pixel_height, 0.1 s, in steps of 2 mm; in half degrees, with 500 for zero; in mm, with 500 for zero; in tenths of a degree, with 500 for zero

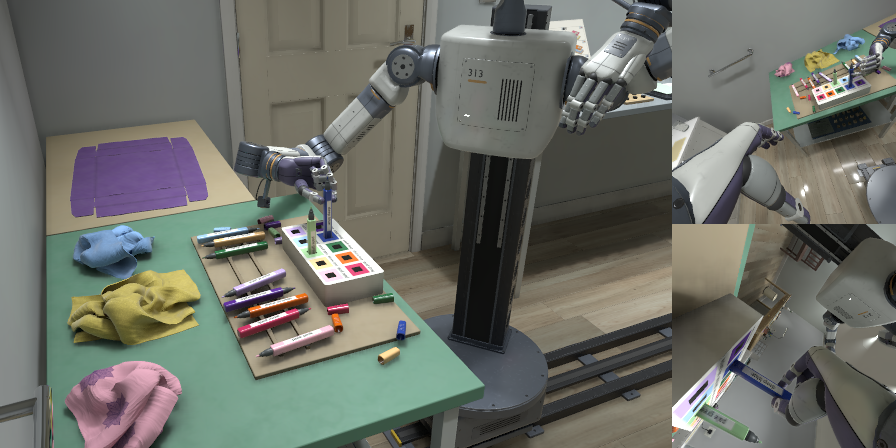R -19 513 1140, 39 10 -92, 92 1 39, 5, tips 15 32 124, 16 58 126, 7 44 65, -10 42 57, -22 41 52. L 434 294 1011, 0 98 21, 79 -12 59, 96, tips 15 12 123, 21 -106 124, 4 -106 125, -13 -107 122, -28 -104 102. Base. Camera 1456, 0 45 89, 100 0 0

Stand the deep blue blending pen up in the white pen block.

R326203466500500500495t501508498i502491497m500500500r500500500l500500500 L587112581 B500500500
